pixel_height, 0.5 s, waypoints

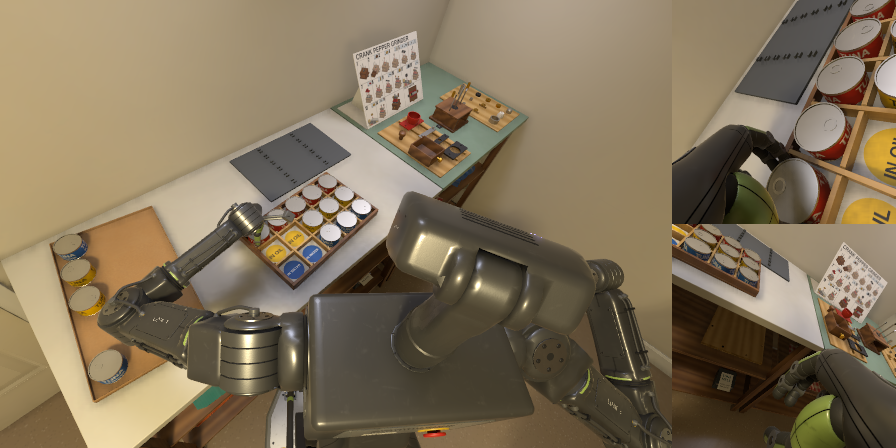R 537 706 404, -5 100 7, -44 -8 89, 28, tips 15 25 124, 24 68 125, 6 69 125, -10 40 66, -22 39 59. L -145 805 554, 0 100 -1, 20 0 -98, 61, tips 15 -6 124, 24 -84 125, 6 -82 125, -10 -43 56, -22 -42 51. Base. Camera 851, 9 80 60, 99 -12 0

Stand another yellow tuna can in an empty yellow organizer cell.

R502271145500500500501t500500500i500500500m500500500r500500500l500500500 L256230045500500500522t500509500i500488500m500486500r500502505l500503506 B500500500
